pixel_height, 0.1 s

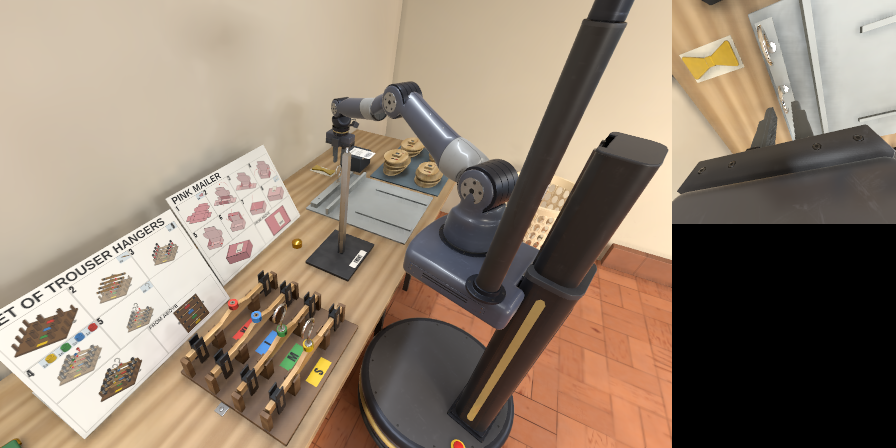R 36 643 1291, -1 100 1, 87 1 -49, 24. Base. Camera 776, 2 60 80, 100 -4 0

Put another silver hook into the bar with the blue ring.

R338162122
